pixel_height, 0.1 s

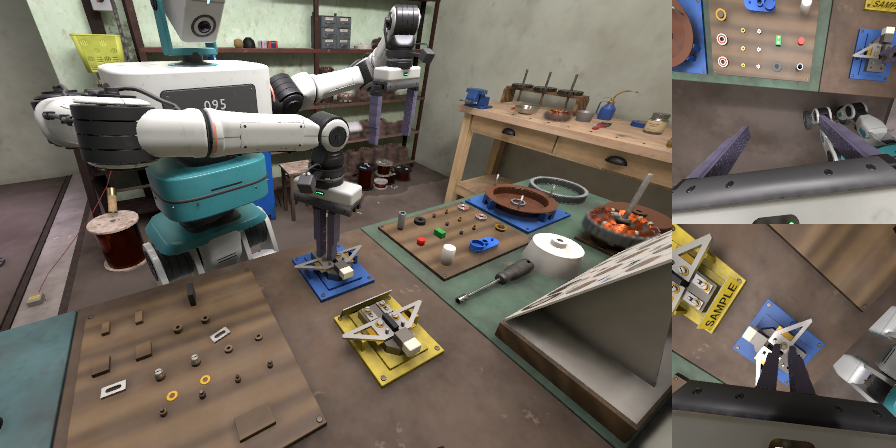R -11 401 542, 0 100 0, -86 0 51, 16. L 154 226 842, 0 100 0, -74 0 -68, 128. Base. Camera 444, 1 52 85, 100 -2 0

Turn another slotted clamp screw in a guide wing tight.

R325251043500466500500 L390134219 B500500500
